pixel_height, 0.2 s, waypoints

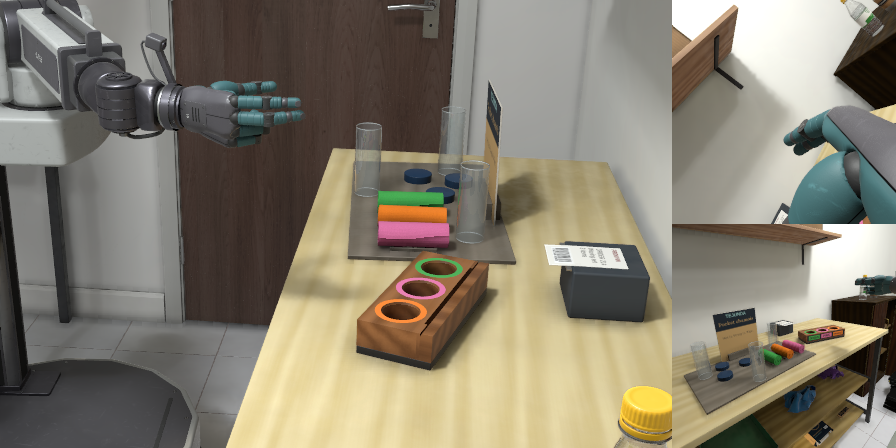R -69 351 1325, 93 -3 37, 37 2 -93, 93, tips 15 -10 122, 23 103 119, 6 105 123, -9 32 82, -19 34 74. Base. Camera 668, 1 38 93, 100 -2 0

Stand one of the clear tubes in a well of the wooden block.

R282095318500500500500t500503500i500498501m500497500r500499496l501499496 B500500500
